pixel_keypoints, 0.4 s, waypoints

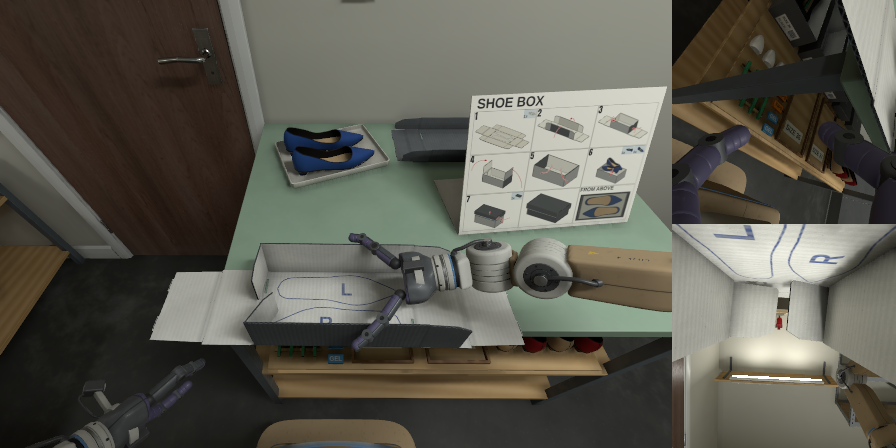R 20 109 541, -96 18 21, 1 78 -63, 126, tips 0 -101 126, 0 103 128. L -269 283 570, 43 -16 89, 51 -77 -38, 51, tips 0 34 146, 0 -33 147. Base. Head 0 50. Camera 1372, 0 -64 -77

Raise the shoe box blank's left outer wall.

R578583516509545512511657510t500501501i500499501 L290796505363706502350742506t500501500i500501500 B500500500 E499500
